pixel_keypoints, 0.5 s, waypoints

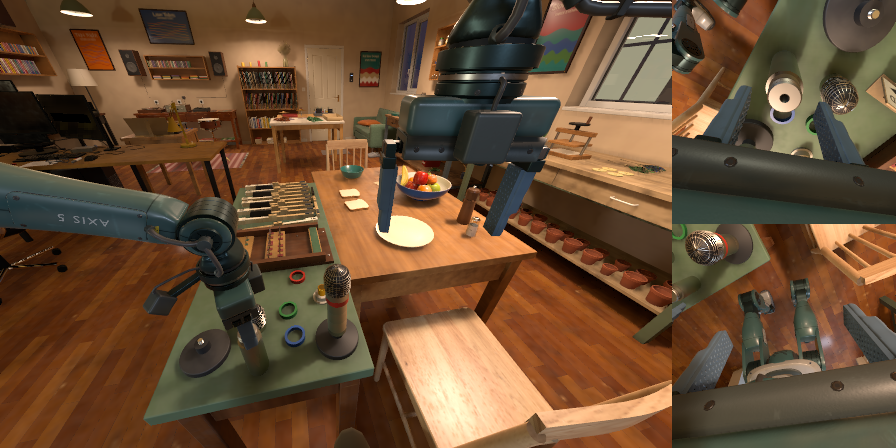R 115 -3 250, 0 85 53, 100 3 -5, 110. L -161 179 400, 0 85 53, -52 -45 72, 62. Base. Camera 505, 0 -85 -53

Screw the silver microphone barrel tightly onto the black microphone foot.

R636310501 L401614590 B500500500
